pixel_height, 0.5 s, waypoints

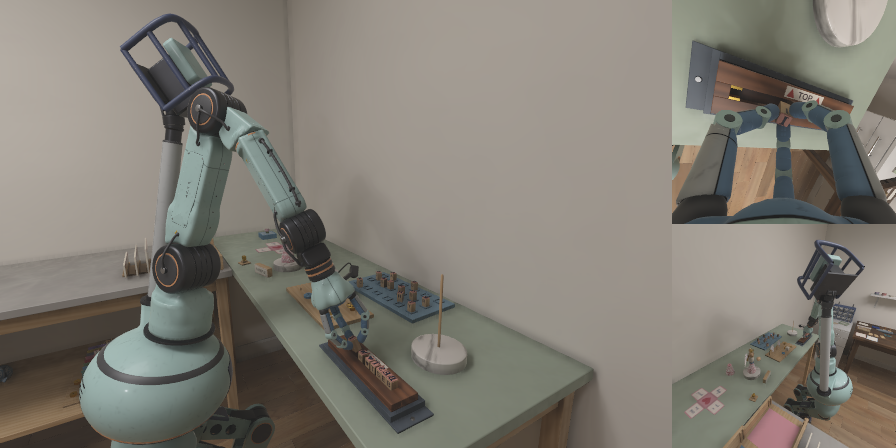R 26 392 648, 39 91 -10, 30 -23 -92, 15, tips 0 -15 145, 14 8 146, -14 7 146. Base. Camera 458, 0 22 98, 100 2 0

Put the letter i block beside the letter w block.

R352342056493499500486t500503499i493498497m506498497 B500500500
